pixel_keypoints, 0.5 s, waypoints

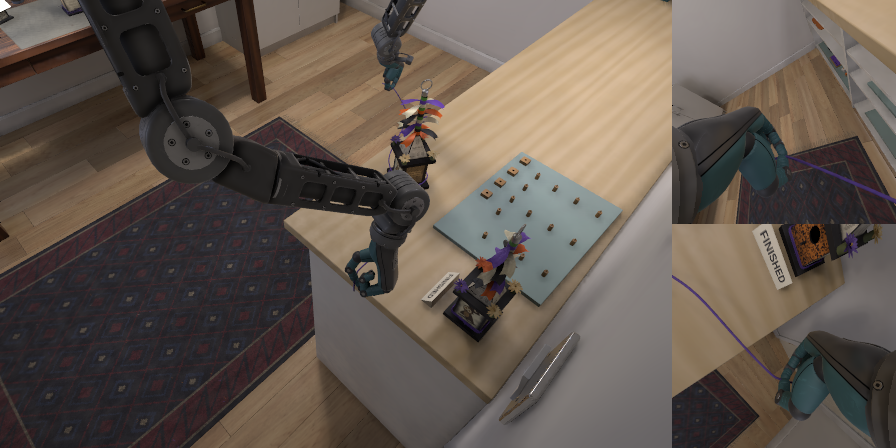R 30 117 834, -74 43 52, 57 80 16, 0, tips 18 39 106, 20 49 107, 7 45 63, -11 43 56. L 179 -445 1404, -13 69 71, -46 59 -66, 0, tips 17 -39 105, 20 -48 107, 7 -45 63, -10 -43 56. Base. Camera 1612, 1 -62 -79

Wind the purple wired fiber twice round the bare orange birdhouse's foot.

R554566483501594485507606485t500507496i502493495m500500500r500500500 L555250493546306491549300496t501492496i501507496r500500500 B500523500
